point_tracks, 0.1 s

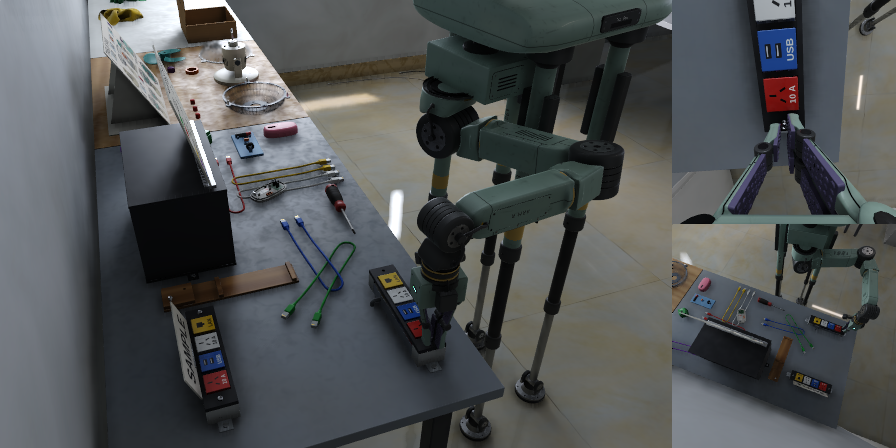R 175 202 1110, 1 82 58, 97 -15 20, 8. Base. Camera 1632, 0 -82 -57
0: (437.1, 284.0, 1.041)
1: (424.0, 335.4, 1.107)
2: (438.2, 332.6, 1.113)
base: (0.000, 0.000, 0.000)

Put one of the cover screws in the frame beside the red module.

0: (436.9, 284.8, 1.042)
1: (425.7, 335.8, 1.109)
2: (436.2, 333.7, 1.113)
